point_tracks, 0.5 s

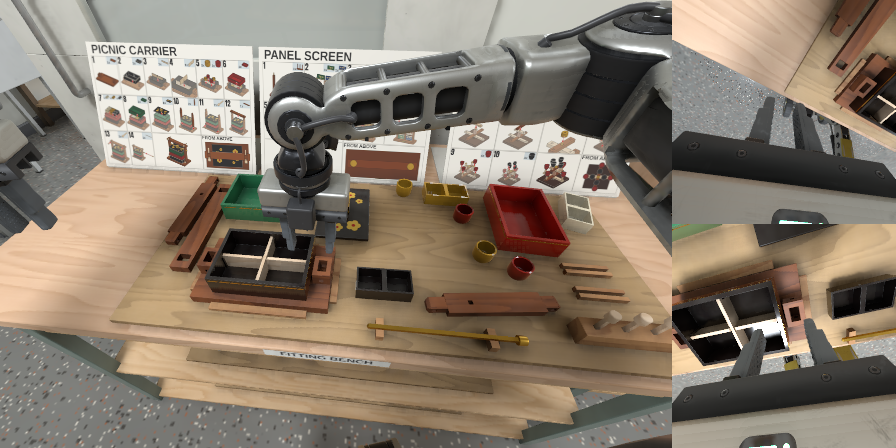R -40 29 439, -1 69 73, 99 8 -6, 49. L -395 -5 362, 1 70 72, 98 -13 12, 24. Base. Head -10 46. Camera 451, 0 -69 -72
0: (304.0, 180.2, 0.352)
1: (287.9, 239.7, 0.442)
2: (331.5, 243.3, 0.437)
10: (-67.8, 132.6, 0.276)
11: (47.3, 217.0, 0.365)
12: (9.1, 221.4, 0.359)
base: (0.000, 0.000, 0.000)
head: (-0.175, 0.803)

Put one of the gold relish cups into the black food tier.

0: (405.8, 179.6, 0.378)
1: (371.7, 236.2, 0.467)
2: (413.7, 239.4, 0.463)
10: (-67.6, 133.0, 0.276)
11: (47.3, 217.3, 0.365)
12: (9.1, 221.7, 0.360)
head: (-0.176, 0.804)
